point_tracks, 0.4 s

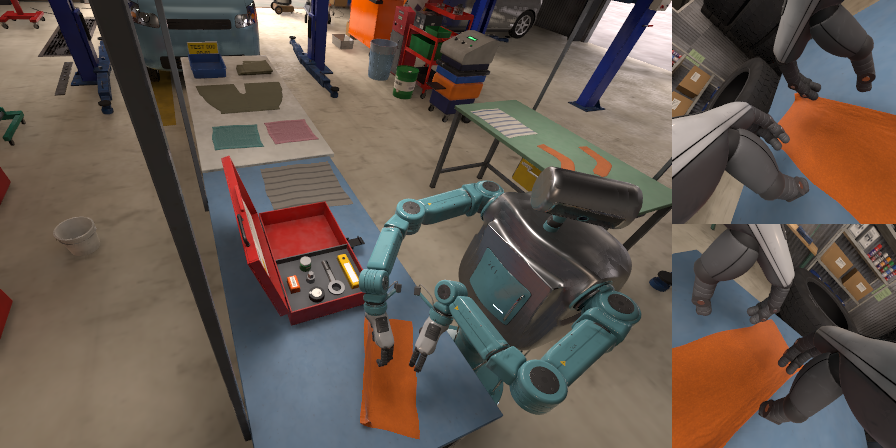R 127 371 980, -9 72 68, 24 68 -69, 52, tips 15 13 125, 21 81 125, 4 80 125. L 241 387 978, -9 72 68, 44 -59 68, 53, tips 15 -13 124, 21 -81 125, 4 -80 125. Base. Camera 1030, 9 -72 -68
0: (385.9, 327.3, 0.897)
1: (374.0, 336.6, 1.005)
2: (382.0, 359.6, 0.955)
3: (0.015, 0.013, 0.125)
4: (0.021, 0.081, 0.125)
5: (0.004, 0.080, 0.125)
10: (427.6, 333.4, 0.896)
11: (419.4, 343.2, 1.003)
12: (412.8, 364.2, 0.953)
13: (0.015, -0.013, 0.124)
14: (0.021, -0.081, 0.125)
15: (0.004, -0.080, 0.125)
base: (0.000, 0.000, 0.000)

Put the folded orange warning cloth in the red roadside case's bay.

0: (379.9, 336.2, 0.938)
1: (369.6, 344.1, 1.045)
2: (376.1, 366.8, 0.995)
3: (0.015, 0.013, 0.124)
5: (0.004, 0.081, 0.125)
10: (417.6, 343.2, 0.933)
11: (411.0, 352.1, 1.040)
12: (403.2, 372.2, 0.991)
14: (0.021, -0.082, 0.125)
15: (0.004, -0.081, 0.125)
